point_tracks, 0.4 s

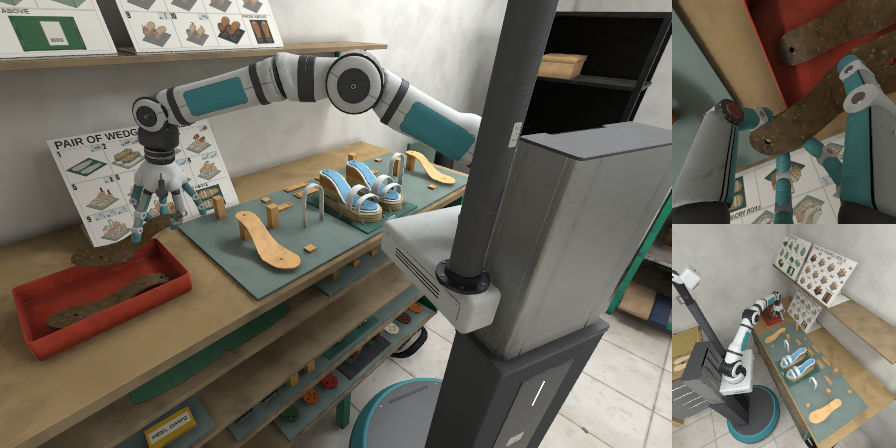R -412 -14 834, -19 85 49, -85 -40 35, 48, tips 0 -33 147, 89 -29 145, 19 26 146, -18 23 146, -90 -29 145. Base. Camera 543, 2 -86 -51
0: (159.9, 171.0, 0.774)
1: (172.4, 222.9, 0.822)
2: (153.3, 211.9, 0.846)
3: (0.000, -0.033, 0.147)
4: (0.089, -0.029, 0.145)
5: (0.019, 0.026, 0.146)
6: (-0.018, 0.023, 0.146)
7: (-0.090, -0.029, 0.145)
base: (0.000, 0.000, 0.000)

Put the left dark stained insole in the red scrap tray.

0: (129.6, 190.7, 0.738)
1: (138.0, 242.6, 0.786)
2: (126.5, 231.0, 0.809)
3: (0.000, -0.021, 0.142)
4: (0.090, -0.029, 0.145)
5: (0.017, 0.015, 0.142)
6: (-0.017, 0.014, 0.143)
7: (-0.091, -0.029, 0.145)
